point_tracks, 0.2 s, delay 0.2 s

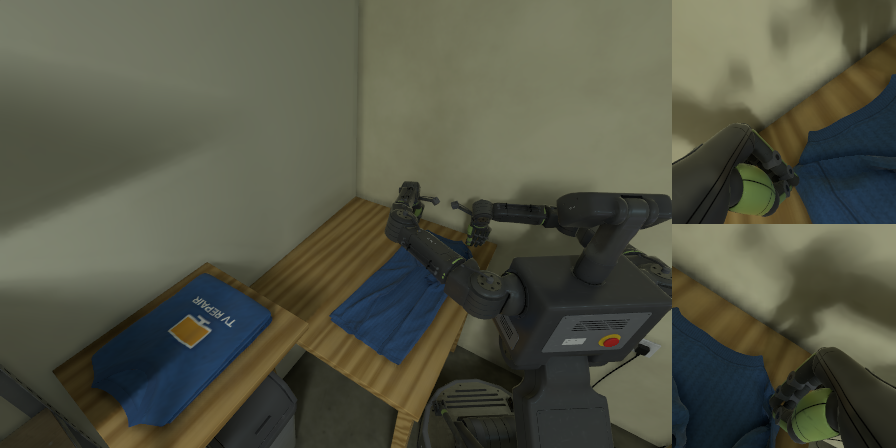R 547 76 1327, -13 84 53, 61 -35 71, 0, tips 14 41 123, 22 50 125, 4 50 125, -13 51 121, -27 53 110. L 353 -4 1439, -5 86 50, -54 40 -74, 0, tips 12 -46 122, 22 -47 125, 3 -53 126, -12 -51 122, -28 -53 109. Base. Camera 1745, -2 -80 -60
0: (478.5, 216.5, 1.264)
1: (467.2, 242.3, 1.320)
2: (468.8, 240.5, 1.334)
3: (0.014, 0.041, 0.123)
4: (0.022, 0.050, 0.125)
5: (0.004, 0.050, 0.125)
6: (-0.013, 0.051, 0.121)
7: (-0.027, 0.053, 0.110)
10: (419.0, 197.9, 1.378)
11: (413.3, 223.0, 1.431)
12: (414.9, 221.3, 1.446)
13: (0.012, -0.046, 0.122)
14: (0.022, -0.047, 0.125)
15: (0.003, -0.053, 0.126)
16: (-0.012, -0.051, 0.122)
17: (-0.028, -0.053, 0.109)
base: (0.000, 0.000, 0.000)

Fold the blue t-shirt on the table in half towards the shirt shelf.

0: (478.2, 217.7, 1.268)
1: (466.9, 243.6, 1.322)
2: (469.2, 240.8, 1.342)
3: (0.015, 0.030, 0.124)
4: (0.022, 0.062, 0.127)
5: (0.004, 0.059, 0.126)
6: (-0.013, 0.065, 0.122)
7: (-0.029, 0.065, 0.110)
10: (419.0, 199.0, 1.383)
11: (413.0, 224.4, 1.433)
12: (415.5, 221.6, 1.456)
13: (0.012, -0.029, 0.123)
14: (0.026, -0.064, 0.128)
15: (0.002, -0.065, 0.127)
16: (-0.013, -0.065, 0.123)
17: (-0.029, -0.066, 0.110)
